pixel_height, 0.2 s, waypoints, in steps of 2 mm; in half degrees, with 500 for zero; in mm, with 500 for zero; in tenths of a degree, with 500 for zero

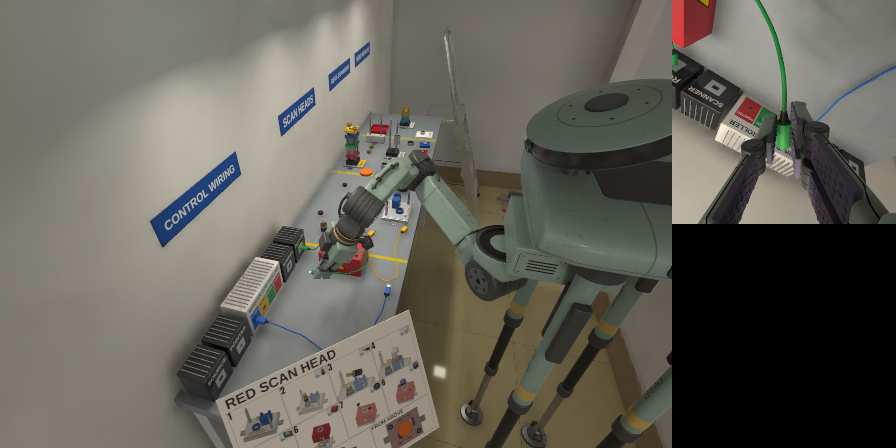R -70 638 643, -43 89 15, 18 25 -95, 13. Base. Camera 1672, -3 61 79, 100 5 0

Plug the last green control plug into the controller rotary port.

R313282491484524487487 B500500500
